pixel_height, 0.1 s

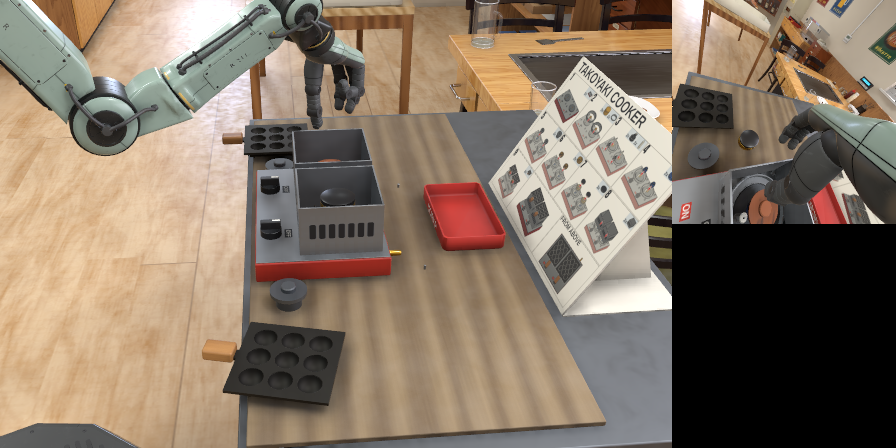R -9 539 1251, 1 100 0, 56 -1 83, 68, tips 19 13 149, 31 99 150, 8 100 150, -13 48 80. Camera 719, 0 53 85, 100 0 0

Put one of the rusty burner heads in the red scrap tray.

R329123174499500501501t500499500i500500500m500500500r500501500
